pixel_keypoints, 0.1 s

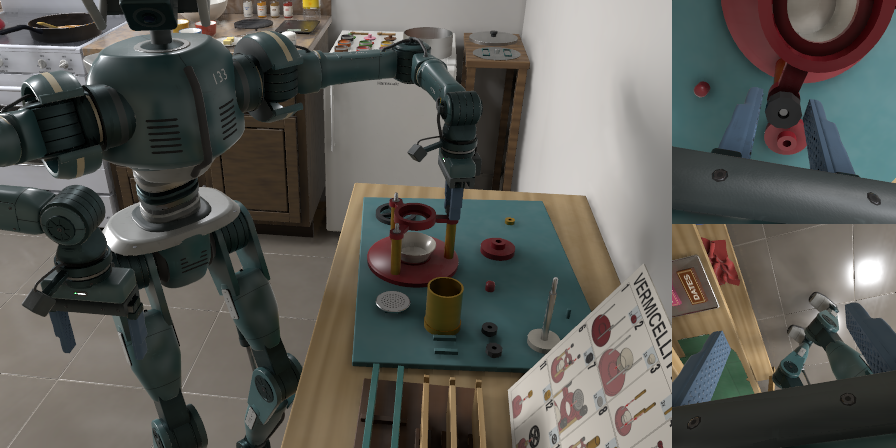R -325 170 897, 0 87 49, -99 -6 12, 96. L 232 -31 1276, 1 87 50, -6 -50 86, 35. Base. Camera 1608, -1 -86 -50

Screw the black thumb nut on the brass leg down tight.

R252574500 L619393500605467498623483503
